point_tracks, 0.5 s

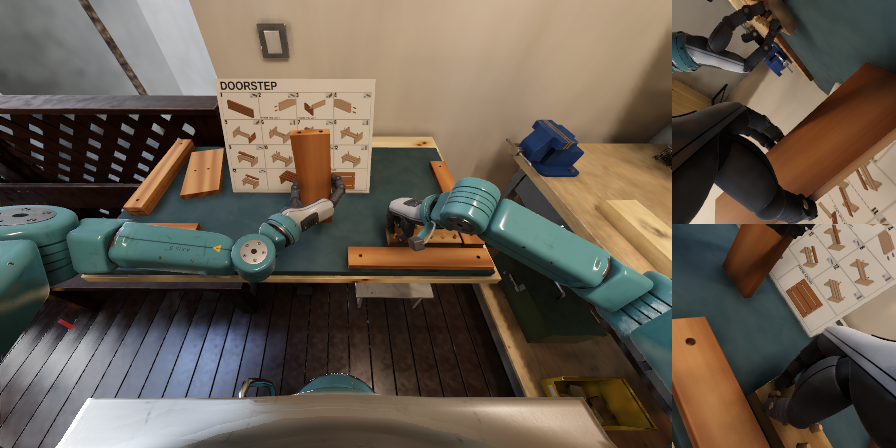R 149 24 556, 0 62 78, -42 -71 56, 6, tips 15 32 124, 15 62 125, 6 44 74. L -48 -92 514, -9 -78 61, -100 7 -5, 68, tips 15 -5 125, 20 -88 125, 3 -89 125. Base. Head 0 52. Camera 510, 0 -62 -78
0: (407.2, 198.6, 0.462)
1: (397.9, 236.6, 0.549)
2: (391.9, 228.9, 0.564)
3: (0.015, 0.032, 0.124)
4: (0.015, 0.062, 0.125)
5: (0.006, 0.044, 0.074)
10: (315.6, 224.0, 0.440)
11: (294.5, 184.0, 0.512)
12: (333.1, 181.7, 0.516)
13: (0.015, -0.005, 0.125)
14: (0.020, -0.088, 0.125)
15: (0.003, -0.089, 0.125)
base: (0.000, 0.000, 0.000)
head: (-0.002, 0.899)

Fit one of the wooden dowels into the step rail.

0: (407.8, 198.6, 0.462)
1: (397.8, 235.8, 0.550)
2: (393.2, 229.9, 0.561)
3: (0.015, 0.039, 0.124)
4: (0.016, 0.055, 0.126)
5: (0.006, 0.043, 0.074)
10: (315.4, 224.7, 0.442)
11: (297.7, 184.8, 0.515)
12: (329.7, 183.0, 0.518)
13: (0.020, -0.050, 0.115)
14: (0.020, -0.058, 0.121)
15: (0.004, -0.072, 0.123)
head: (0.000, 0.897)
